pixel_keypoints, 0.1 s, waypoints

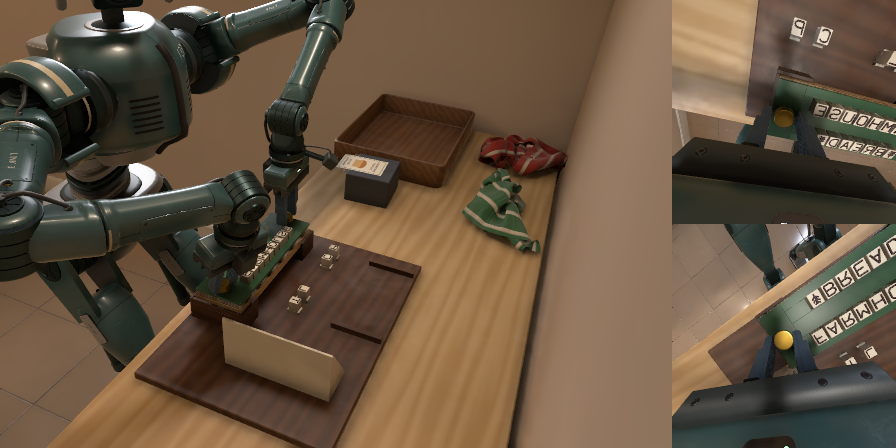R -191 98 946, -28 66 70, 69 -36 62, 25. L -101 -20 1136, -6 83 55, -36 50 -79, 34. Base. Camera 715, 6 -83 -55

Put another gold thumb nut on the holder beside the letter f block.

R394511507374596499400576504 L452406499444494500456474500 B500499500
